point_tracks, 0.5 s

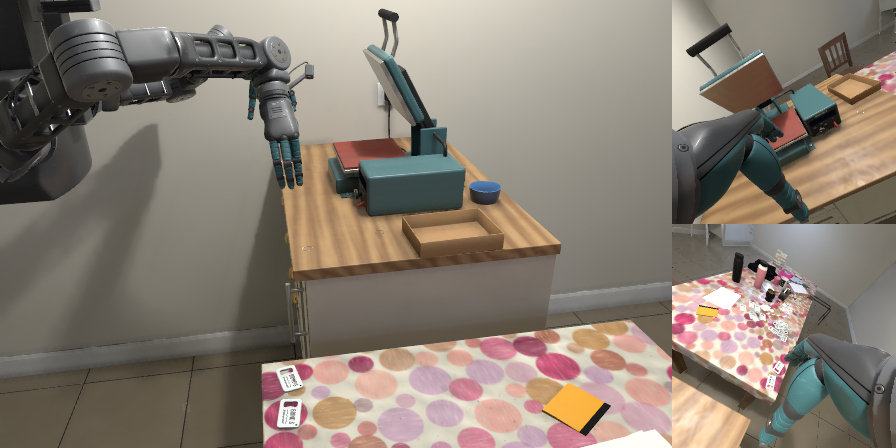R -85 -112 1102, 11 85 51, 15 49 -86, 96, tips 15 -12 123, 21 106 124, 4 106 125, -13 107 122. L -175 -306 1499, 16 92 35, -97 21 -11, 96, tips 15 12 123, 21 -106 124, 4 -106 125, -13 -107 122. Base. Camera 612, -4 -90 -43
0: (283.2, 110.0, 1.041)
1: (290.3, 156.0, 1.152)
2: (295.2, 179.7, 1.052)
3: (0.015, -0.012, 0.123)
4: (0.021, 0.106, 0.124)
5: (0.004, 0.106, 0.125)
6: (-0.013, 0.107, 0.122)
10: (261.8, 65.5, 1.457)
11: (249.7, 114.5, 1.492)
12: (291.6, 106.7, 1.505)
13: (0.015, 0.012, 0.123)
14: (0.021, -0.106, 0.124)
15: (0.004, -0.106, 0.125)
16: (-0.013, -0.107, 0.122)
base: (0.000, 0.000, 0.000)

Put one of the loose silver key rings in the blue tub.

0: (283.5, 109.7, 1.040)
1: (290.7, 155.8, 1.151)
2: (295.6, 179.4, 1.052)
10: (262.1, 65.4, 1.456)
11: (249.9, 114.4, 1.492)
12: (291.9, 106.6, 1.504)
base: (0.027, 0.001, -0.151)
